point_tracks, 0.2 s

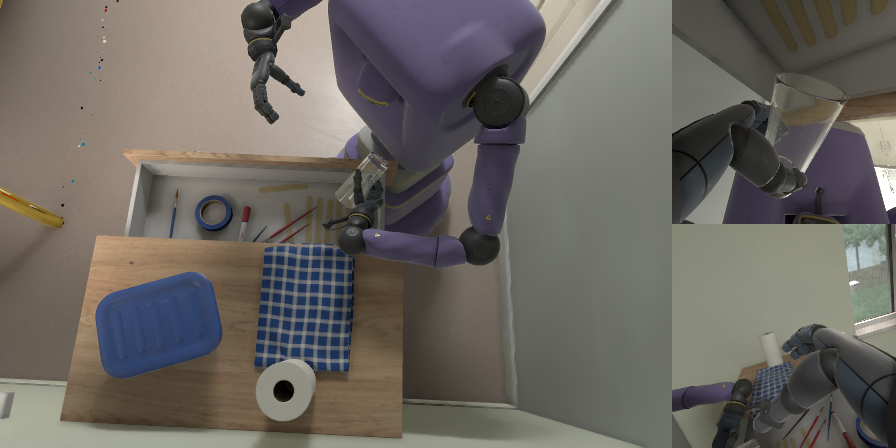R -110 -265 997, 63 73 27, -56 67 -49, 83, tips 17 -11 104, 26 92 107, 7 92 107. L 78 -123 1187, -4 -99 14, -60 -9 -79, 54, tips 17 -7 106, 26 -76 107, 7 -76 107. Camera 1143, 0 -28 -96
0: (247.9, 57.4, 0.964)
1: (299.1, 90.2, 1.022)
2: (270.4, 115.3, 0.972)
3: (0.017, -0.011, 0.104)
4: (0.026, 0.092, 0.107)
5: (0.007, 0.092, 0.107)
10: (367.0, 221.3, 1.170)
11: (356.9, 173.6, 1.158)
12: (372.4, 178.4, 1.216)
13: (0.017, -0.007, 0.106)
14: (0.026, -0.076, 0.107)
15: (0.007, -0.076, 0.107)

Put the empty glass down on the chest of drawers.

0: (248.1, 57.1, 0.964)
1: (299.2, 90.0, 1.022)
2: (270.6, 115.1, 0.971)
10: (367.2, 221.6, 1.148)
11: (359.3, 173.5, 1.146)
12: (370.7, 178.5, 1.195)
13: (0.018, -0.034, 0.101)
14: (0.026, -0.055, 0.103)
15: (0.007, -0.064, 0.106)
